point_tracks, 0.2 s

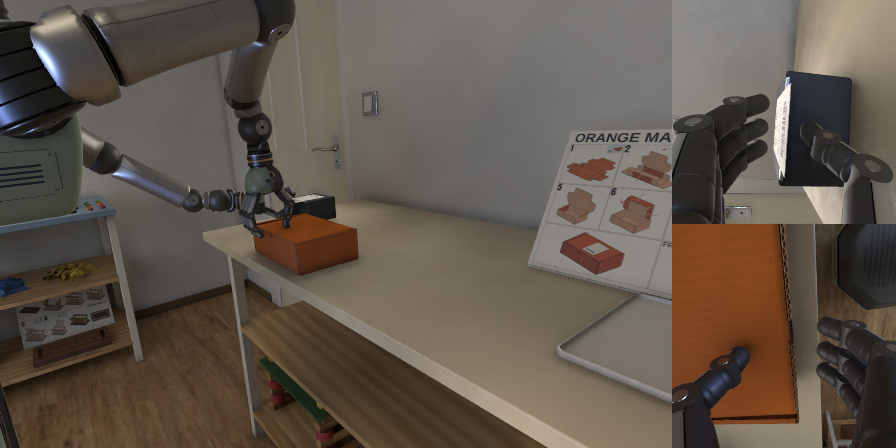R -158 5 1005, 11 96 27, -84 24 -48, 59, tips 0 -40 145, 23 37 147, 0 37 147, -23 37 147. L -151 -78 1377, 99 -1 11, -1 98 19, 27, tips 0 23 145, 23 -21 147, 0 -22 147, -23 -21 146. Base. Camera 326, -7 -97 -24
0: (262.0, 176.0, 0.973)
1: (284.6, 221.1, 1.025)
2: (254.7, 228.8, 0.986)
3: (0.000, -0.040, 0.145)
4: (0.023, 0.037, 0.147)
5: (0.000, 0.037, 0.147)
6: (-0.023, 0.037, 0.147)
10: (252.9, 199.7, 1.364)
11: (289.7, 206.5, 1.381)
12: (289.5, 192.4, 1.372)
13: (0.000, 0.023, 0.145)
14: (0.023, -0.021, 0.147)
15: (0.000, -0.022, 0.147)
16: (-0.023, -0.021, 0.146)
base: (0.000, 0.000, 0.000)

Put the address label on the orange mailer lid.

0: (262.3, 176.7, 0.973)
1: (284.1, 222.1, 1.024)
2: (255.2, 229.4, 0.987)
3: (0.000, -0.037, 0.145)
10: (253.1, 200.0, 1.365)
11: (289.9, 207.0, 1.382)
12: (289.7, 192.6, 1.373)
13: (0.000, 0.024, 0.145)
15: (0.000, -0.021, 0.146)
16: (-0.023, -0.022, 0.146)
